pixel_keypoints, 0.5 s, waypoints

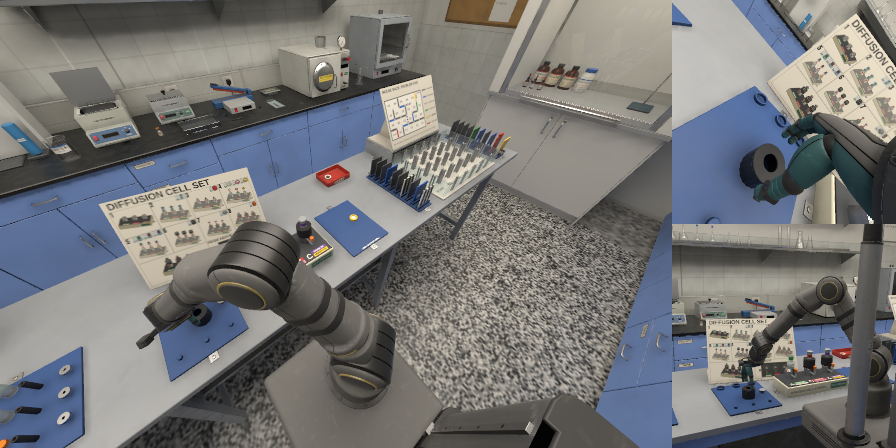R -405 243 633, 0 68 73, -62 -58 54, 71, tips 13 -2 104, 18 81 105, 3 81 105. Base. Camera 697, 0 -68 -73

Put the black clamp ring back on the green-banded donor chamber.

R339603529363646535358617515t500512500i500488500m500490500 B500500500
